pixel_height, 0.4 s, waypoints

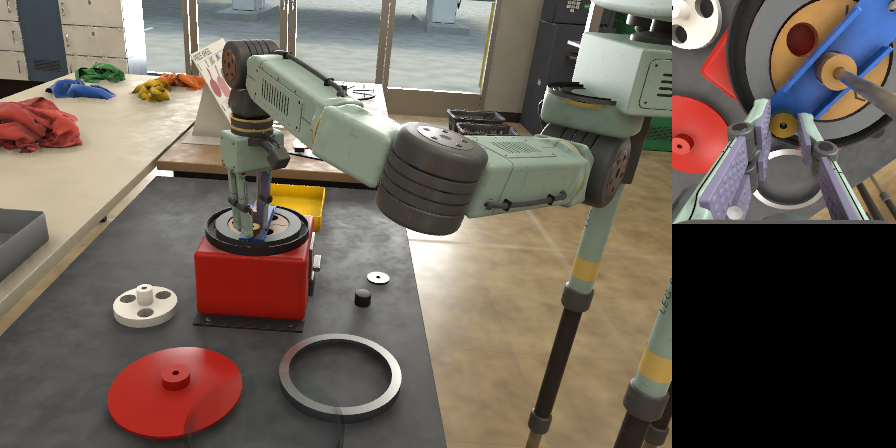R -113 378 820, 0 100 0, 77 0 63, 23. Base. Camera 554, 2 42 91, 100 -6 0

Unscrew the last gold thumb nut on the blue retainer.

R252219176500397500490 B500500500
